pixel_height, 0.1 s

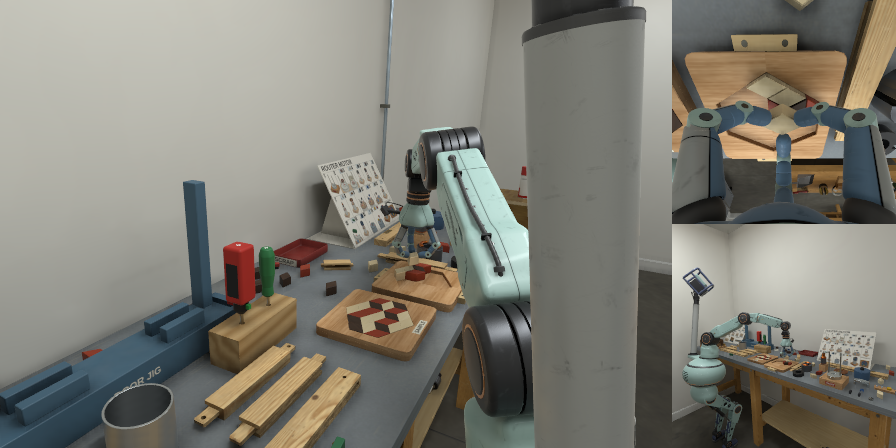R 220 412 1090, 0 100 0, 86 0 51, 28, tips 0 -24 132, 18 10 132, -19 10 133. Base. Camera 487, 1 29 96, 100 -2 0

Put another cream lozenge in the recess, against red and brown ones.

R422256070499500499485t500501499i497499498m504499498 B500500500
